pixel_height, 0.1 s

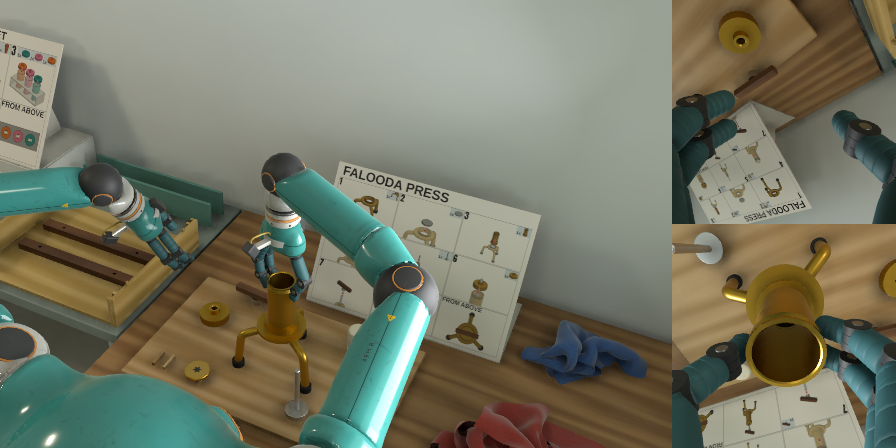R -56 954 1105, -1 100 0, -73 0 68, 42, tips 0 -29 145, 12 29 146, -12 29 146. L -261 956 1223, 41 81 41, -39 -25 89, 70, tips 0 44 145, 12 -43 147, -12 -43 147. Base. Camera 1160, 2 59 80, 100 -4 0

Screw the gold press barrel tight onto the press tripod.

R281285206500555500485t500525492i500479494m500479494 L176241204500500500501t500500500i500500499m500500499 B500500500
